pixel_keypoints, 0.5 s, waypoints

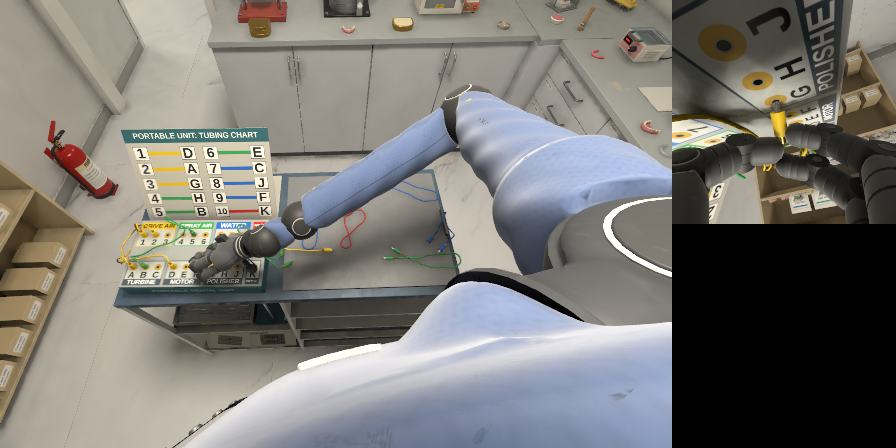R -374 97 886, -80 22 56, -32 63 -71, 0, tips 0 -12 159, 15 10 160, -15 3 160. Base. Head -25 58. Camera 901, 0 -52 -85

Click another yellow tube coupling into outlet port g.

R395542500371549500367556500t500504498i500497499m500498498 E501500
